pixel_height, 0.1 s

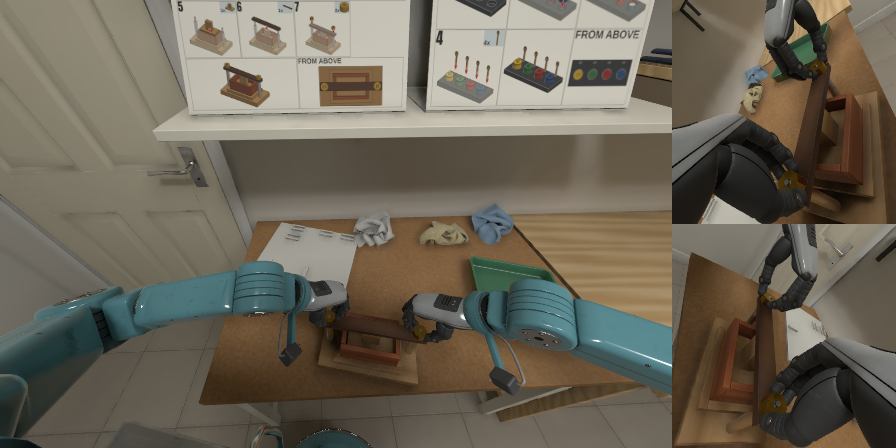R 177 482 191, 0 100 -1, -76 0 65, 19, tips 17 28 124, 24 63 125, 7 61 125. L -13 482 219, 1 100 1, -82 1 -57, 18, tips 17 -29 124, 24 -61 125, 6 -64 125. Base. Head 11 43. Camera 625, 0 68 73, 100 0 0

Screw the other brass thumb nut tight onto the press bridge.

R419324143500496500486t502530489i498486495m499487494 L329316144500505500484t501475491i498510496m500513494 B500500500
